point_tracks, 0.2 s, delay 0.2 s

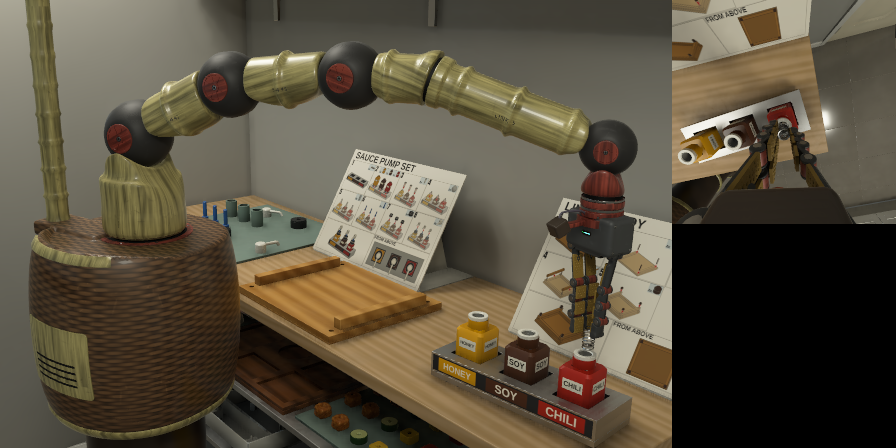R 399 154 1223, 0 96 28, 44 25 -86, 17. Base. Camera 664, 0 -96 -28
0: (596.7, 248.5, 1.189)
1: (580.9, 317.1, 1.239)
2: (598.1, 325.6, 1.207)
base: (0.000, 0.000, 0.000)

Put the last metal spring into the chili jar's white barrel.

0: (594.8, 248.0, 1.190)
1: (580.3, 317.1, 1.237)
2: (594.9, 324.4, 1.210)
